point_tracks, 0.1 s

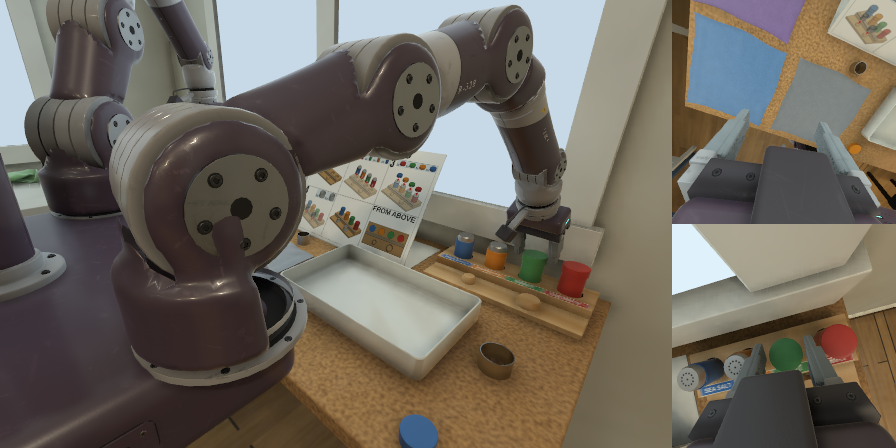R 419 58 684, 36 70 62, 65 29 -71, 56. L -319 -187 856, 3 90 43, 82 22 -52, 94. Base. Camera 393, 2 -93 -37
0: (536.4, 208.9, 0.610)
1: (516.8, 244.6, 0.711)
2: (556.0, 257.1, 0.657)
10: (203.7, 103.0, 0.804)
11: (227.2, 154.1, 0.827)
12: (199.7, 149.3, 0.886)
base: (0.000, 0.000, 0.000)

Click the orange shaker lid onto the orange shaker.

0: (532.5, 200.5, 0.584)
1: (511.6, 238.5, 0.685)
2: (552.1, 251.1, 0.633)
10: (203.5, 103.0, 0.804)
11: (227.1, 154.0, 0.826)
12: (199.6, 149.2, 0.886)
